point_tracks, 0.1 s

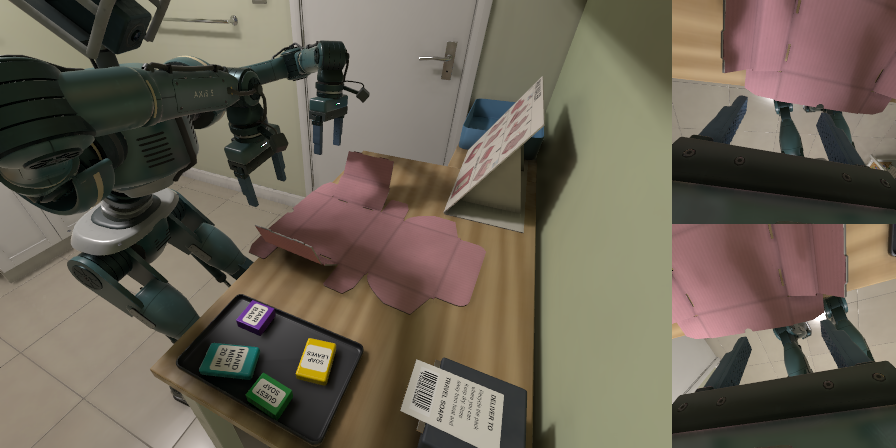R -145 -77 690, 9 72 68, -50 63 -60, 84. L -21 -208 857, -4 86 52, -50 43 -75, 84. Base. Camera 509, -2 -79 -61
0: (251.2, 134.7, 0.608)
1: (281.2, 173.2, 0.721)
2: (250.1, 200.8, 0.659)
10: (328.6, 95.7, 0.796)
11: (316.2, 149.1, 0.818)
12: (336.9, 139.3, 0.897)
base: (0.000, 0.000, 0.000)

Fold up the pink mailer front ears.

0: (240.1, 155.9, 0.632)
1: (269.5, 191.7, 0.744)
2: (237.8, 218.6, 0.679)
10: (324.4, 109.7, 0.842)
11: (313.5, 160.0, 0.869)
12: (333.3, 148.6, 0.945)
